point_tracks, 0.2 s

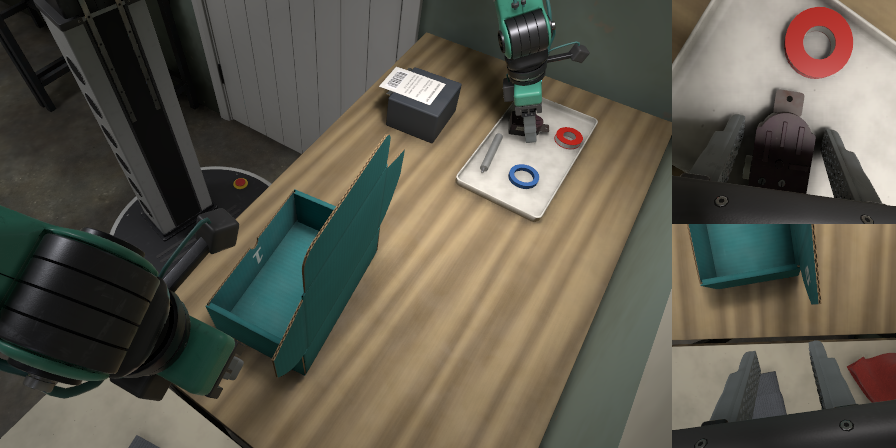R -124 129 483, 13 39 91, 89 36 -29, 41. L 402 -205 1020, 33 62 71, -23 78 -58, 64. Base. Camera 1502, -1 -59 -81
0: (150.4, 331.7, 0.374)
1: (183.6, 341.9, 0.492)
2: (234.6, 368.9, 0.474)
10: (526.5, 75.1, 0.935)
11: (529.8, 137.5, 0.995)
12: (529.7, 110.7, 1.044)
base: (0.000, 0.000, 0.000)

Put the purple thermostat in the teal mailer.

0: (151.3, 332.2, 0.374)
1: (184.2, 342.1, 0.492)
2: (235.2, 369.2, 0.475)
10: (526.0, 75.6, 0.935)
11: (529.7, 133.1, 1.004)
12: (529.7, 115.3, 1.036)
